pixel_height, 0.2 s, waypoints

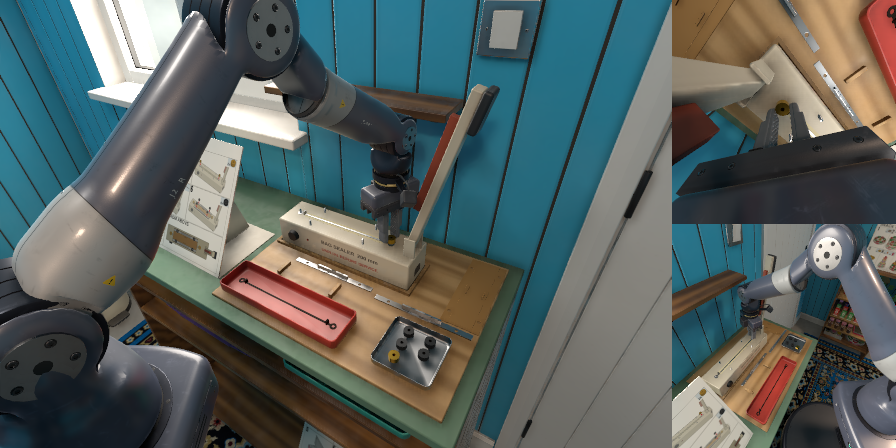R 83 496 637, 0 100 0, -85 0 -52, 19. Base. Camera 600, -3 59 81, 100 6 0

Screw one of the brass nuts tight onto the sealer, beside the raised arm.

R389233104500543500497 B500500500
